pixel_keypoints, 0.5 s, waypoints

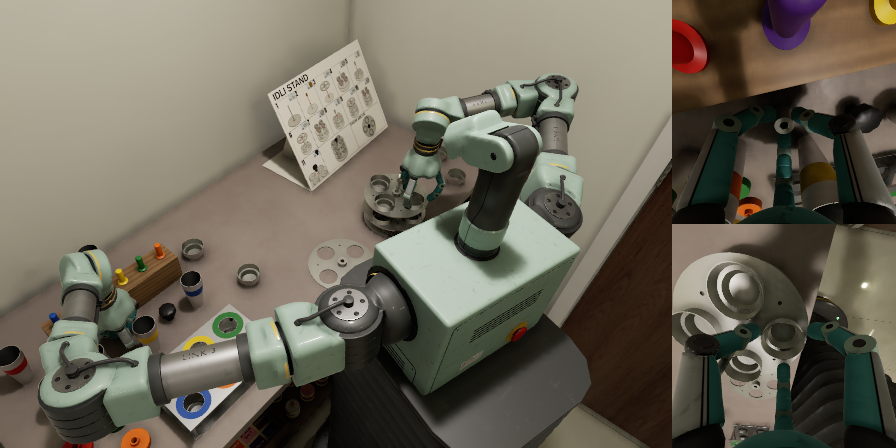R 204 -74 1270, -4 69 72, 48 65 -59, 61, tips 0 -39 146, 33 19 147, -33 19 147. L -454 233 1055, -5 61 79, 37 -72 59, 21, tips 0 18 147, 17 -9 147, -16 -9 146. Base. Camera 969, 4 -69 -72

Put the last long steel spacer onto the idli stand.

R589349471570393475591424470i501500500m500501500 L271620500292655494286667505t500488496i486508494m513508494 B500500500
